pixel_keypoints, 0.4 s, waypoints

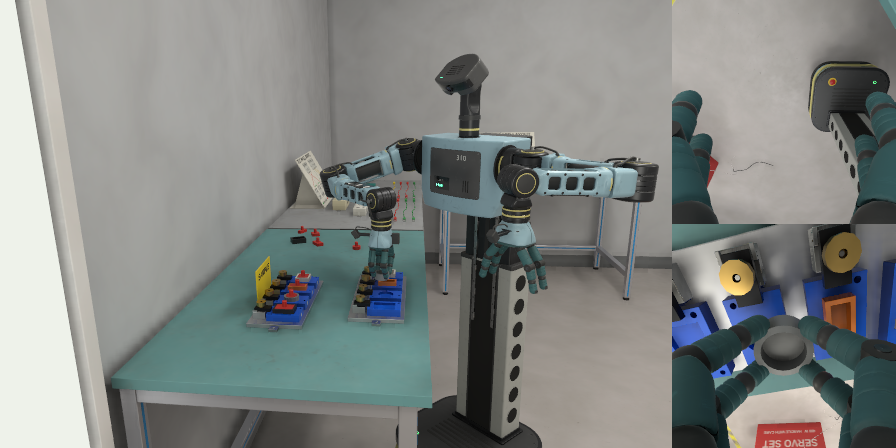R 135 142 1549, 3 96 26, 34 -26 90, 19, tips 19 -17 130, 19 18 130, -19 18 130, -19 -19 130. L 397 121 1177, 3 97 25, -60 -18 78, 112, tips 19 66 131, 19 -66 131, -19 -66 131, -19 66 131. Base. Camera 621, -3 -97 -25

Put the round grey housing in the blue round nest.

R549531488549591492549587484t499514495i504476489m504475488r504526487 L677502500650567500700590500 B500500500
